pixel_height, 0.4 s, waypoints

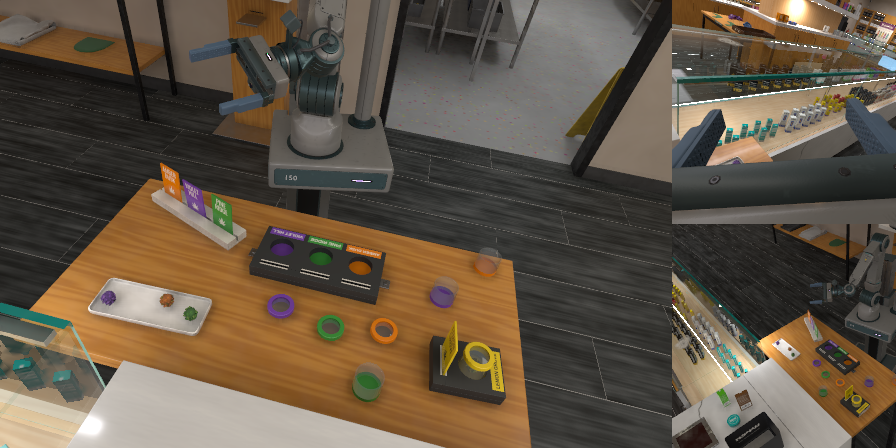R -178 352 710, -83 7 -56, -54 -38 75, 110. Camera 748, 7 68 73, 100 -10 0

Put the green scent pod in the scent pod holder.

R215125312501500500500
